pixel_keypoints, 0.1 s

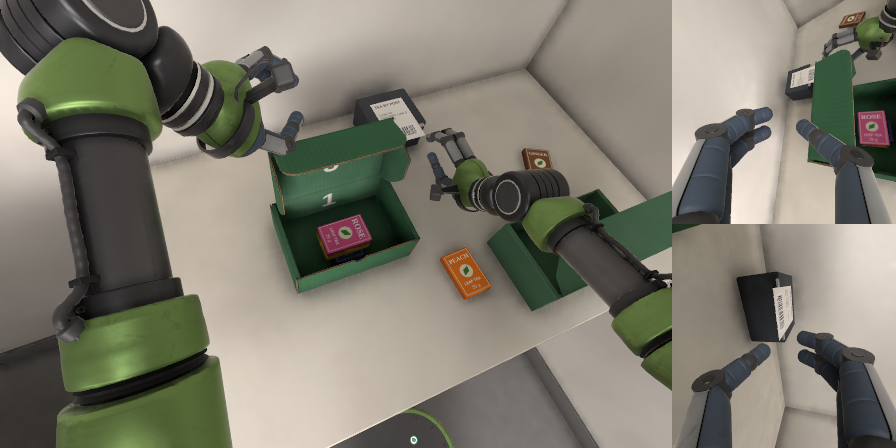R 196 -148 705, -37 -69 63, -3 -66 -75, 29, tips 0 -24 145, 12 23 147, -12 22 146. L -60 -152 444, 40 -37 84, 31 92 25, 26, tips 0 22 146, 12 -21 146, -12 -21 146. Base. Camera 636, 6 -47 -88

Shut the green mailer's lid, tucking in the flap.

R633444512594404514598371509t500500500i500500499m500500500 L429328607487354583479308598t500500499i500500500m500500500 B500500500
